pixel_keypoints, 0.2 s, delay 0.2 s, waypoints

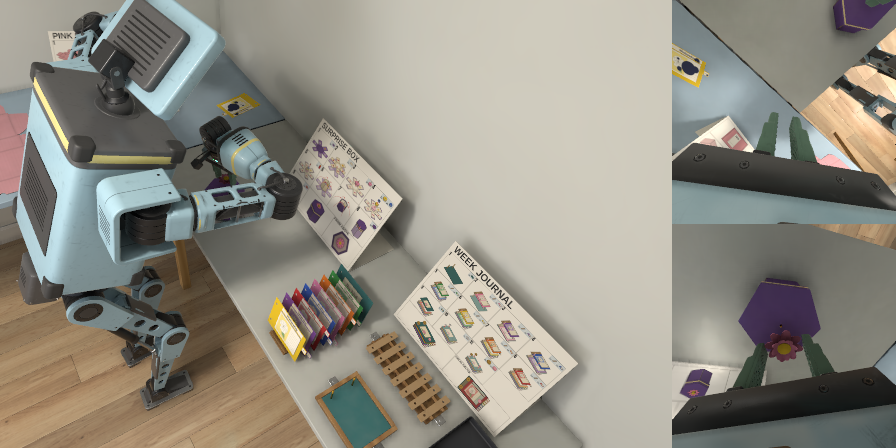R -354 -148 1598, -5 56 83, -85 -46 26, 49. L -502 -454 1603, -12 66 74, -41 65 -64, 18. Base. Camera 1267, 13 -66 -74

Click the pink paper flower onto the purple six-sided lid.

R382403506395446506380434504 L340237500 B500500500
